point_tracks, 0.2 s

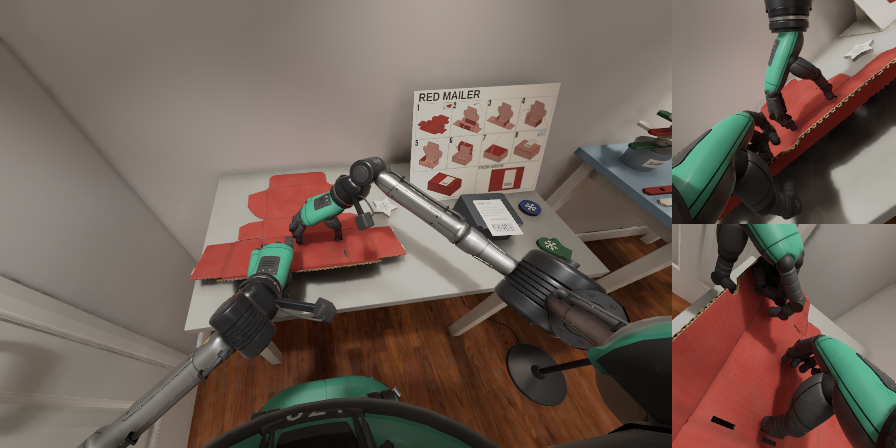R -43 36 600, -1 62 79, -100 5 -5, 76, tips 15 2 124, 21 92 125, 4 93 125, -13 92 121, -27 91 108. L -102 100 524, -1 36 93, -1 93 -36, 29, tips 16 -16 107, 16 -77 108, 6 -44 74, -10 -40 66, -21 -39 60. Base. Head -8 46. Camera 535, 1 -62 -78
0: (314.9, 205.0, 0.506)
1: (337.0, 236.7, 0.603)
2: (298.3, 238.6, 0.598)
3: (0.015, 0.002, 0.124)
4: (0.021, 0.092, 0.125)
5: (0.004, 0.093, 0.125)
6: (-0.013, 0.092, 0.121)
7: (-0.027, 0.091, 0.108)
10: (276.0, 256.2, 0.412)
11: (287.1, 280.9, 0.515)
12: (288.9, 258.1, 0.533)
13: (0.016, -0.016, 0.107)
14: (0.016, -0.077, 0.108)
15: (0.006, -0.044, 0.074)
16: (-0.010, -0.040, 0.066)
17: (-0.021, -0.039, 0.060)
base: (0.000, 0.000, 0.000)
head: (-0.140, 0.802)

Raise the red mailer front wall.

0: (319.1, 213.1, 0.520)
1: (340.0, 243.2, 0.616)
2: (302.0, 245.1, 0.612)
7: (-0.028, 0.094, 0.107)
10: (276.4, 264.7, 0.420)
11: (287.4, 285.9, 0.525)
12: (289.1, 263.2, 0.541)
14: (0.016, -0.078, 0.107)
17: (-0.021, -0.040, 0.060)
